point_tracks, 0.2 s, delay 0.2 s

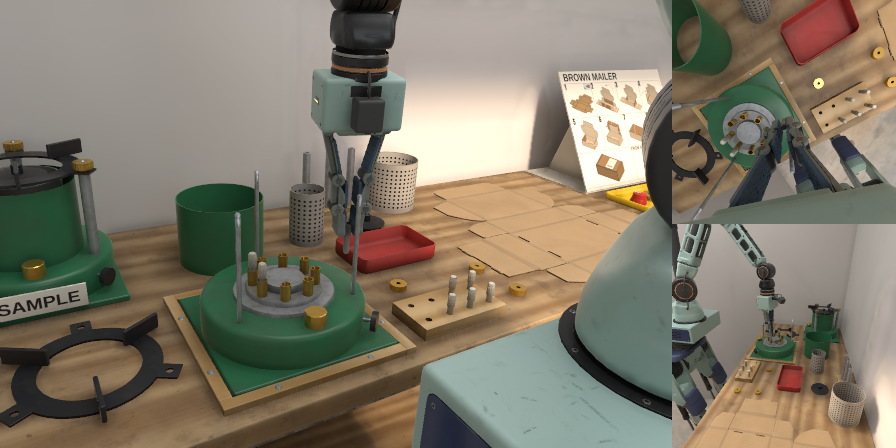R 15 -7 684, -6 89 45, 96 -7 26, 9. Base. Camera 398, 5 -92 -39
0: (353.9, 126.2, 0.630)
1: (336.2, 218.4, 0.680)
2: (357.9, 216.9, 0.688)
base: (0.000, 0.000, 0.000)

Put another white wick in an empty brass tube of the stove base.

0: (277.1, 122.4, 0.619)
1: (267.8, 216.3, 0.669)
2: (283.7, 215.4, 0.674)
